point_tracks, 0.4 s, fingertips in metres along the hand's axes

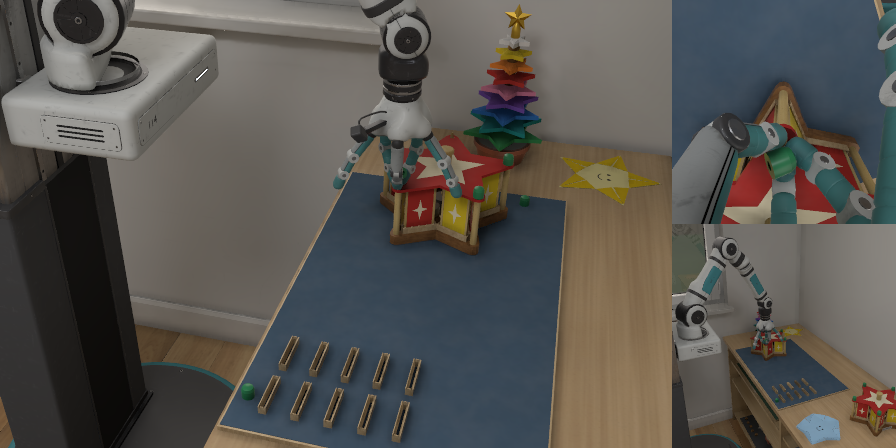R 103 -75 1338, 0 84 55, 15 -54 83, 3, tips 0 -10 145, 94 -30 143, 6 7 145, -6 8 146, -96 -31 142. Base. Camera 1561, 0 -84 -54
0: (400.2, 111.3, 1.273)
1: (396.5, 181.2, 1.329)
2: (397.7, 174.2, 1.348)
3 thumb: (0.000, -0.010, 0.145)
4 index: (0.094, -0.030, 0.143)
5 middle: (0.006, 0.007, 0.145)
6 ring: (-0.006, 0.008, 0.146)
7 little: (-0.096, -0.031, 0.142)
base: (0.000, 0.000, 0.000)

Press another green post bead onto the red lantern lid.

0: (400.2, 111.4, 1.273)
1: (396.1, 183.9, 1.322)
2: (398.2, 171.8, 1.355)
3 thumb: (0.000, -0.019, 0.147)
4 index: (0.109, -0.036, 0.133)
5 middle: (0.012, 0.016, 0.146)
6 ring: (-0.012, 0.016, 0.147)
7 little: (-0.110, -0.036, 0.132)
